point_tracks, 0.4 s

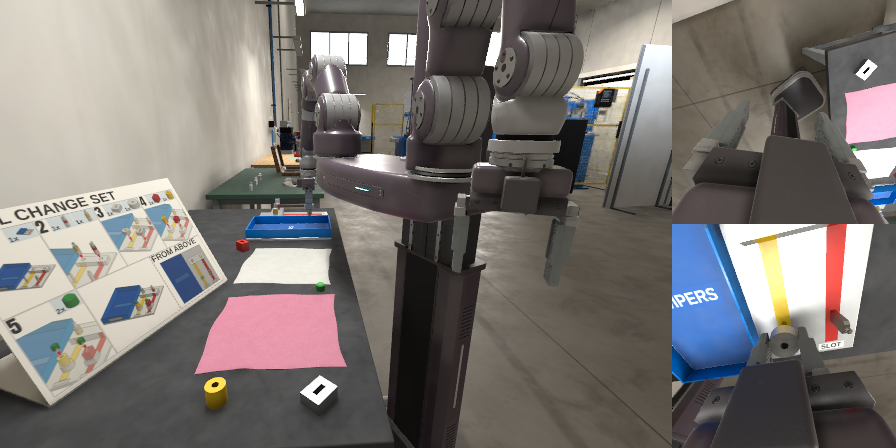R -112 -77 1354, -1 95 30, -7 -30 95, 39. L 206 52 402, -1 96 28, -93 -11 34, 94. Base. Camera 1236, 1 -96 -29
0: (307.5, 175.7, 1.318)
1: (307.9, 206.3, 1.325)
2: (308.0, 202.8, 1.382)
10: (517.8, 167.2, 0.369)
11: (453.0, 258.3, 0.422)
12: (555.5, 272.3, 0.383)
base: (0.000, 0.000, 0.000)

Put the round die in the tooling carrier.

0: (307.6, 178.0, 1.320)
1: (308.0, 208.2, 1.333)
2: (308.1, 205.2, 1.380)
10: (518.1, 167.3, 0.368)
11: (453.2, 258.4, 0.422)
12: (555.8, 272.5, 0.383)
